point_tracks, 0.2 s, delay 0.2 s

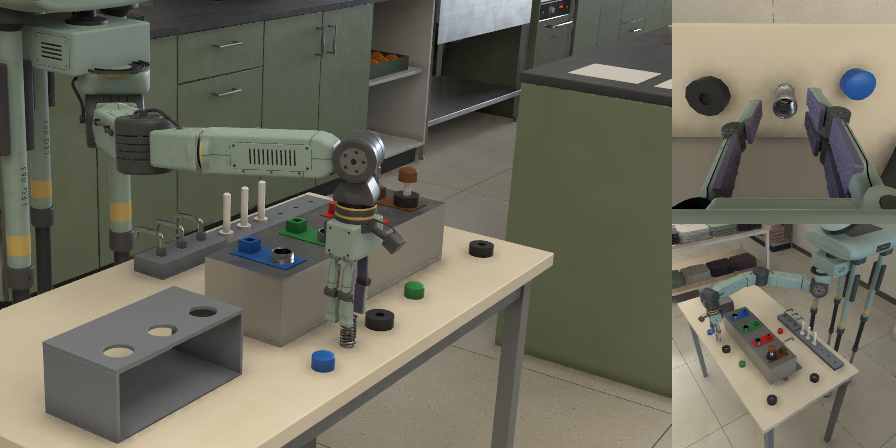R 22 130 1754, -5 95 32, -56 24 -79, 46. Base. Camera 753, 5 -95 -32
0: (353.3, 234.0, 1.716)
1: (360.3, 300.0, 1.780)
2: (337.3, 312.6, 1.728)
base: (0.000, 0.000, 0.000)

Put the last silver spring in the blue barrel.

0: (352.6, 242.0, 1.720)
1: (359.8, 307.5, 1.785)
2: (336.9, 320.3, 1.732)
